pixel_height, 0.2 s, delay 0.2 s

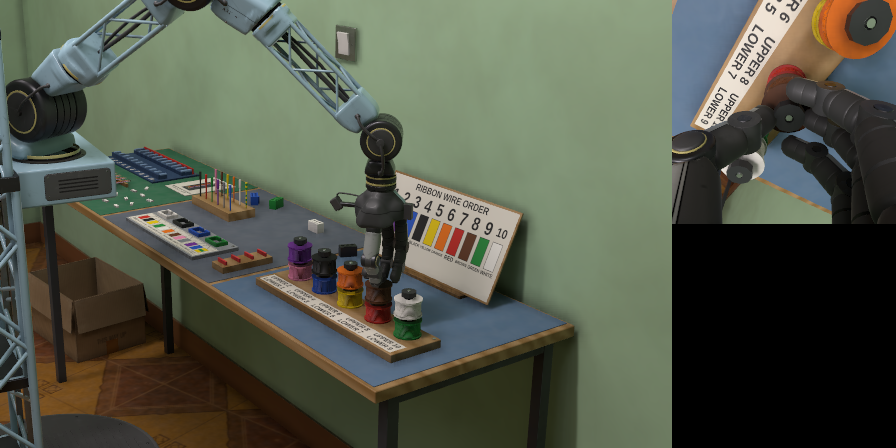R 94 702 1859, 1 100 0, 37 0 93, 23, tips 0 -19 174, 30 10 174, 0 27 178, -30 9 174. Base. Camera 821, 0 31 95, 100 -1 0

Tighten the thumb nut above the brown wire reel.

R377271120500595500486t500509497i500502501m500487497r500502501 B500500500
